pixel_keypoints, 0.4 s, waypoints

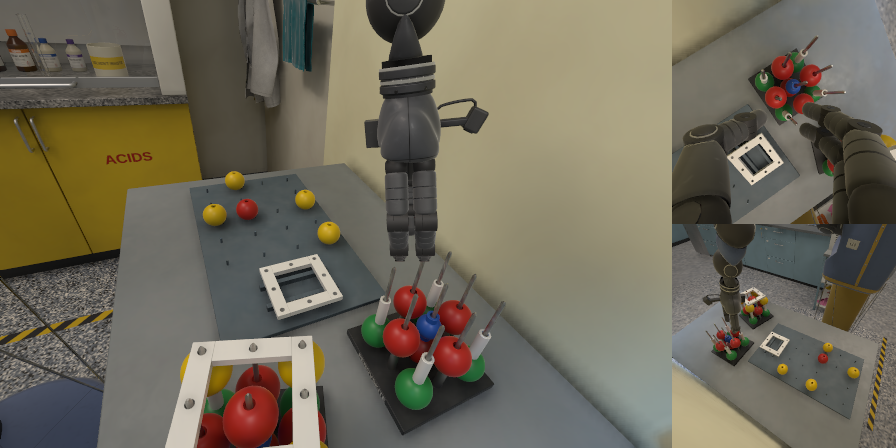R 101 13 424, 13 89 43, -18 45 -88, 45, tips 0 -34 177, 15 33 178, -15 33 178. Base. Camera 471, 9 -81 -59

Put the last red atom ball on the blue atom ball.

R494337681502439667493465683t500500500i500500500m500500500 B500500500
